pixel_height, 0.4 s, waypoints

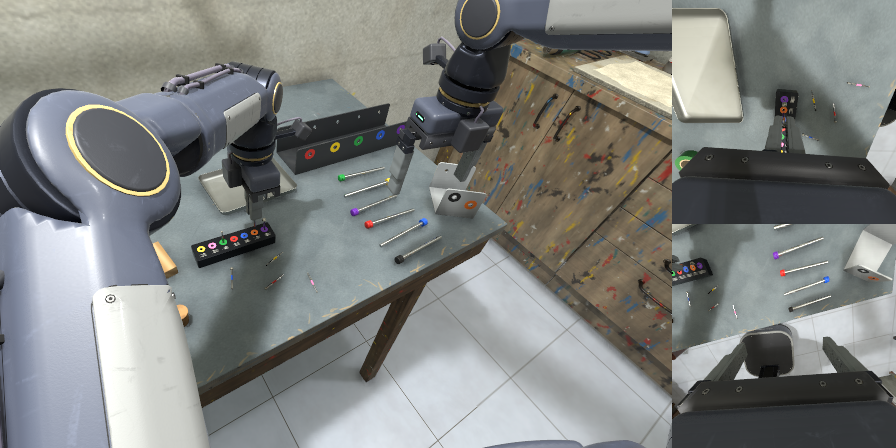R 185 323 423, 0 100 0, 92 0 39, 110. L -82 473 470, 0 100 0, 51 0 -86, 5. Camera 554, 10 72 69, 99 -14 0

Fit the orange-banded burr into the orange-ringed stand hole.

R429177231 L253212076500499500495
